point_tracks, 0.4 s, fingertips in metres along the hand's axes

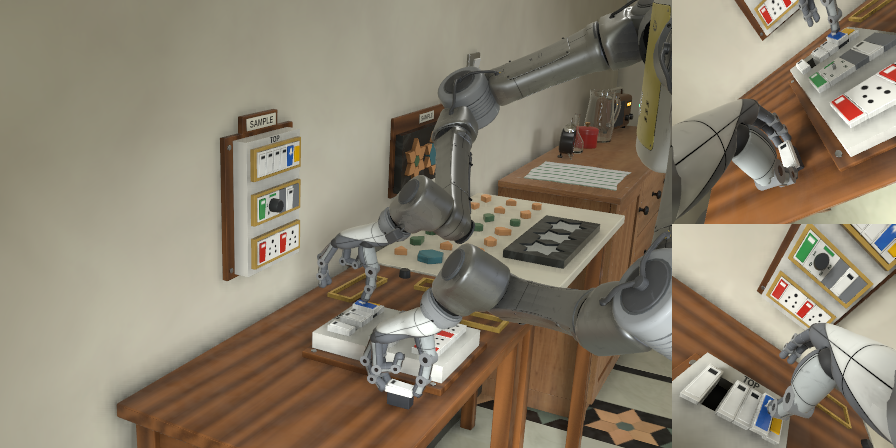R 17 118 1532, -17 92 36, -85 -33 42, 69, tips 12 9 134, 26 93 136, 7 93 135, -11 44 71. L 100 249 1285, -2 96 29, 90 15 -42, 40, tips 14 -21 134, 26 -76 135, 7 -77 135, -11 -44 69. Camera 647, 2 -96 -29
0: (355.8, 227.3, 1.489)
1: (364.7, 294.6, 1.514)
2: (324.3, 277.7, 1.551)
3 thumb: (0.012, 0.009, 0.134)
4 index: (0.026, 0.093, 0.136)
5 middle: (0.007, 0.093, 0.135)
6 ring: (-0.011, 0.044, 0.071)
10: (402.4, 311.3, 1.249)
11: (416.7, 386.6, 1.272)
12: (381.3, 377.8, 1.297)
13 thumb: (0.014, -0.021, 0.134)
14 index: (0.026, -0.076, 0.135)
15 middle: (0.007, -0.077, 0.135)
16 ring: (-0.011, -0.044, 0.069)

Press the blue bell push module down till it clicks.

0: (355.6, 240.2, 1.497)
1: (364.1, 306.8, 1.523)
2: (324.1, 289.5, 1.560)
10: (403.8, 303.8, 1.245)
11: (413.5, 378.3, 1.271)
12: (386.9, 371.8, 1.290)
13 thumb: (0.017, -0.052, 0.126)
14 index: (0.024, -0.059, 0.131)
15 middle: (0.006, -0.061, 0.130)
16 ring: (-0.011, -0.043, 0.065)
